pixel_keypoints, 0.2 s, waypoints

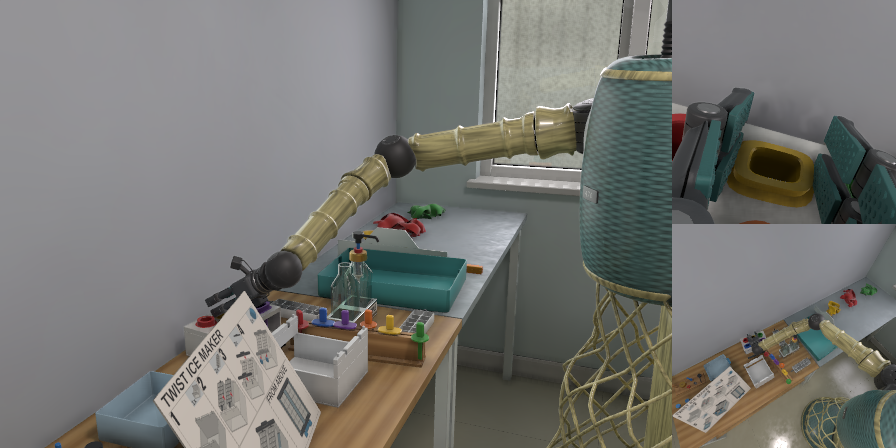R -286 197 1672, -71 39 58, 53 -24 81, 54. Camera 1545, -1 -96 -27

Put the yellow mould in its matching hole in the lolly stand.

R417590500375623497398606502
